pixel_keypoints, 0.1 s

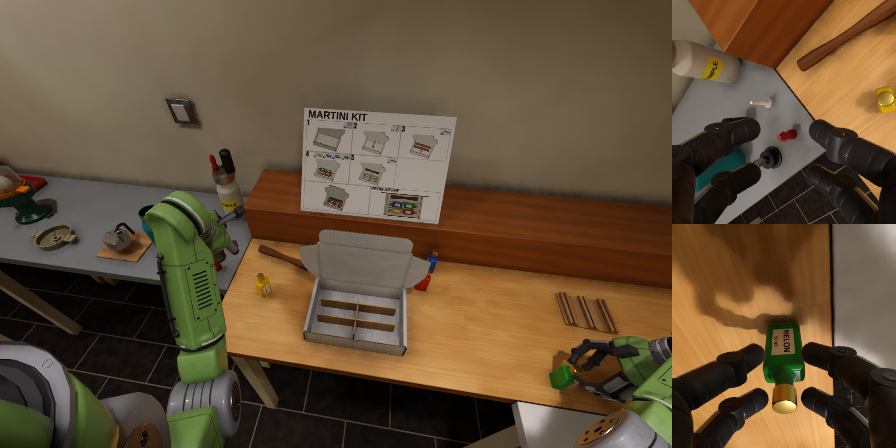R 549 330 641, -33 58 75, -31 69 -66, 25, tips 18 -20 146, 18 20 146, -18 20 147, -18 -20 147. L -283 36 715, -12 16 98, 53 84 -8, 33, tips 18 25 147, 18 -25 147, -18 -25 147, -18 25 146. Base. Camera 1627, 0 -69 -72

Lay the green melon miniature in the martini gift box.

R806703500742708496748733504t500504500i500495500m500495500r500505500 L370510500392536499379504500i500499500m500499500r500501500 B500500500
